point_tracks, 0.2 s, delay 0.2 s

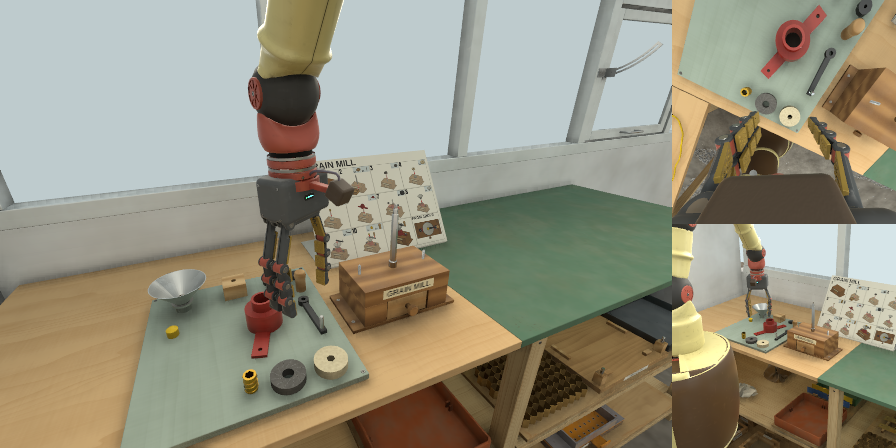R -50 97 485, 4 92 38, 60 -33 73, 78. Base. Camera 428, -2 -92 -38
0: (295.7, 213.3, 0.439)
1: (279.6, 302.2, 0.449)
2: (322.3, 271.8, 0.521)
base: (0.000, 0.000, 0.000)

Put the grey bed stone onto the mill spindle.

0: (275.6, 271.9, 0.437)
1: (262.6, 362.0, 0.443)
2: (301.6, 320.4, 0.522)
